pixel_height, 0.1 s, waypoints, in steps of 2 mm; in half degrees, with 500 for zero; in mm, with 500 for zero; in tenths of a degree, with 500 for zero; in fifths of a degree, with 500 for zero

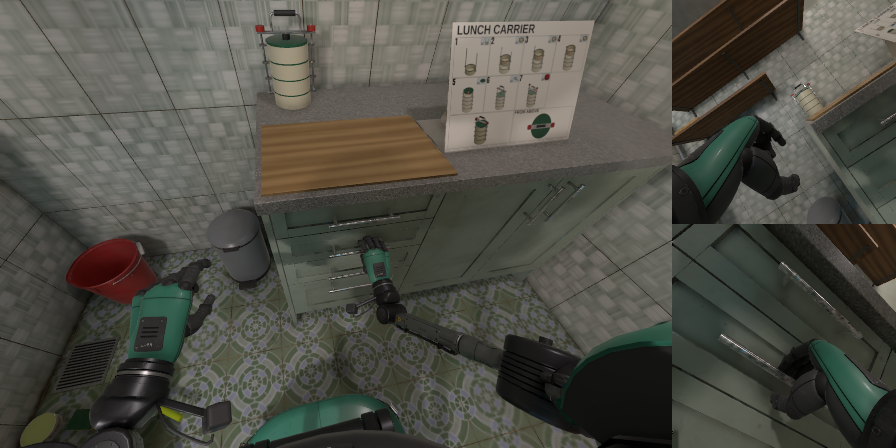R 102 649 454, -18 53 83, -10 -85 52, 33, tips 15 23 124, 21 71 126, 4 71 125, -13 71 122, -27 73 109. L -212 390 199, 0 62 79, 3 79 -62, 31, tips 15 -15 124, 15 -79 125, 7 -44 74, -10 -40 66, -21 -39 60. Base. Head -12 42. Camera 1293, 2 75 66, 100 -3 0

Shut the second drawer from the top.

R361249322500499500501t500499500i500501500m500499500r500499500l500501500 L206282452500500500499t500500500i500500500m500500499r500499500l500500500 B500500500 E501499
